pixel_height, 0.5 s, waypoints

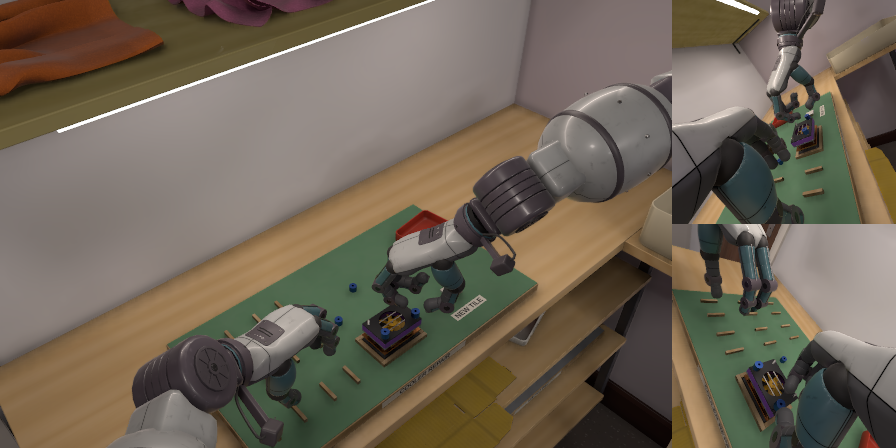R 103 717 671, 0 100 0, -96 0 28, 10, tips 24 36 134, 26 80 135, 9 54 93. L -64 703 545, 18 94 29, -48 34 -81, 62, tips 21 -17 153, 33 -99 154, 9 -99 154. Base. Camera 799, -2 63 78, 100 3 0

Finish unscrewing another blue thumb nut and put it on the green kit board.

R415313065500500500501t500500500i500500501m500500500 L306368096500500500501t500500500i500500500m500500500 B500500500
